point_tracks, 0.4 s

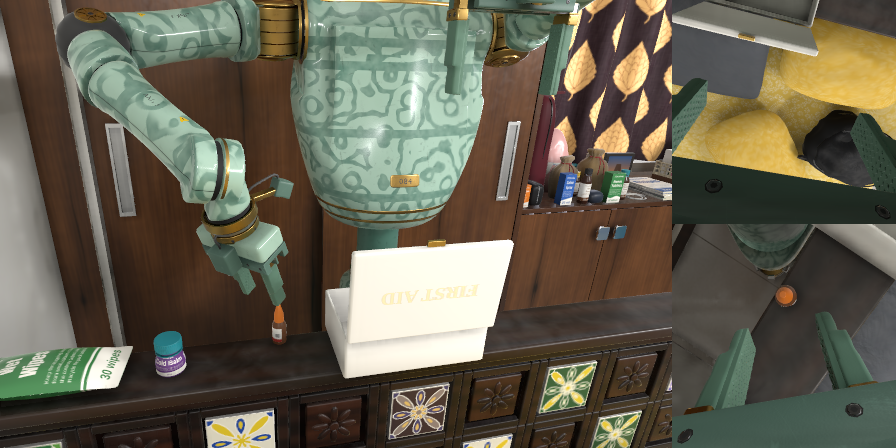R -108 96 638, 18 76 62, 85 21 -49, 47. L 188 -158 491, -2 93 36, 97 -6 22, 110. Camera 427, 2 -93 -36
0: (234.9, 226.8, 0.563)
1: (244.0, 282.5, 0.654)
2: (279.1, 295.4, 0.621)
10: (520.5, -39.7, 0.448)
11: (551.7, 83.2, 0.505)
12: (449.0, 81.9, 0.476)

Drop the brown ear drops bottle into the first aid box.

0: (242.2, 240.1, 0.578)
1: (250.2, 292.7, 0.669)
2: (284.8, 305.8, 0.636)
10: (520.3, -39.6, 0.448)
11: (551.6, 83.3, 0.505)
12: (448.8, 82.0, 0.476)
